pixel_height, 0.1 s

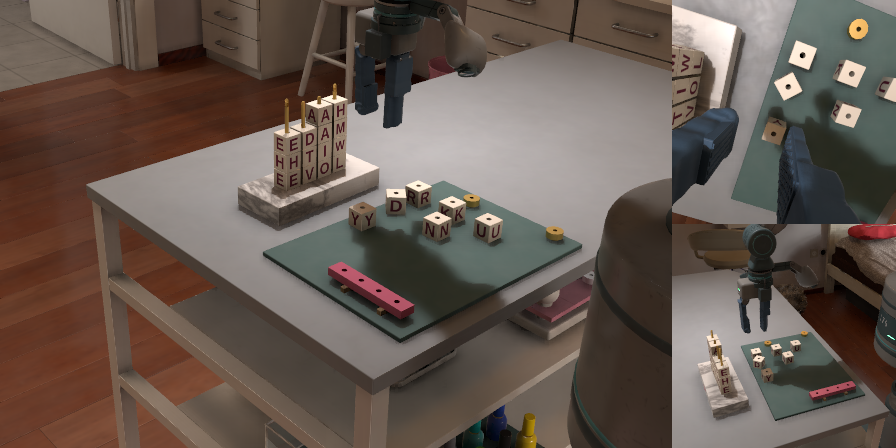R 91 507 1282, -1 100 1, 70 1 -72, 36. Base. Camera 679, 1 47 88, 100 -2 0

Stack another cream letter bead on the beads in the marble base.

R415142146499500499500 B500500500
